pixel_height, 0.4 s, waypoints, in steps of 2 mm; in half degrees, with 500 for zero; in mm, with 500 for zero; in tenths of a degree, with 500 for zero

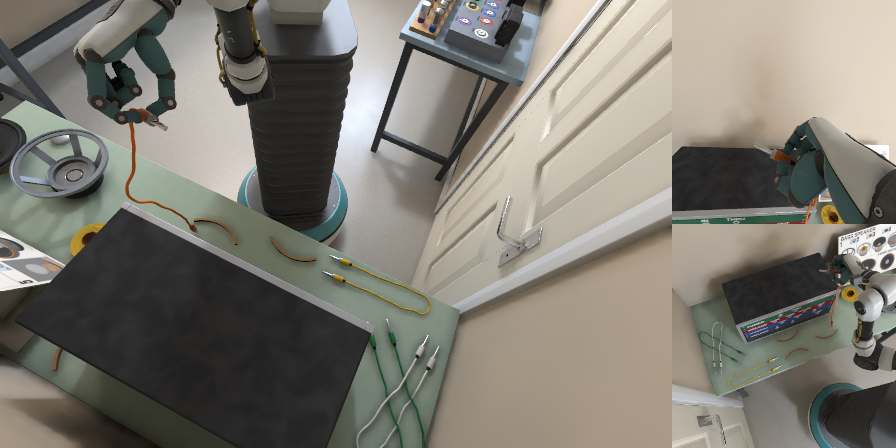R -197 329 296, 21 80 -56, -69 -29 -67, 0, tips 18 36 106, 19 57 108, 6 45 62, -10 43 56, -22 42 51. Base. Camera 1632, 11 88 46, 99 -12 0

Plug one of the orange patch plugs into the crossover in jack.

R156126656506505490499t503523485i505479485m500500500r500500500l501499500
